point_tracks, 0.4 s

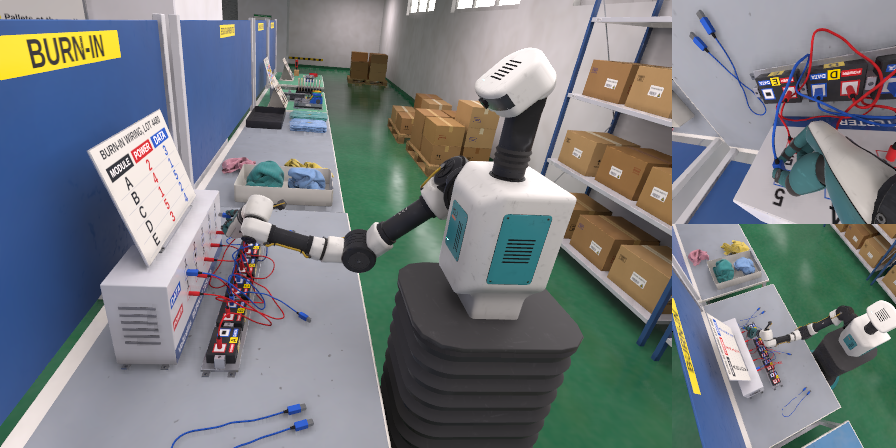R -351 -24 1327, -69 -37 62, -9 89 44, 0, tips 16 36 124, 16 57 126, 7 45 62, -10 43 55, -22 42 51. Base. Camera 1619, 8 -89 -44
0: (248.1, 229.8, 1.252)
1: (227.8, 212.8, 1.322)
2: (227.9, 218.4, 1.331)
3: (0.016, 0.036, 0.124)
4: (0.016, 0.057, 0.126)
5: (0.007, 0.045, 0.062)
6: (-0.010, 0.043, 0.055)
7: (-0.022, 0.042, 0.051)
base: (0.000, 0.000, 0.000)

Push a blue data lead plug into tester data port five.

0: (247.2, 228.6, 1.251)
1: (226.9, 213.1, 1.323)
2: (227.3, 218.6, 1.332)
3: (0.018, 0.051, 0.119)
4: (0.019, 0.040, 0.120)
5: (0.006, 0.045, 0.062)
6: (-0.011, 0.043, 0.056)
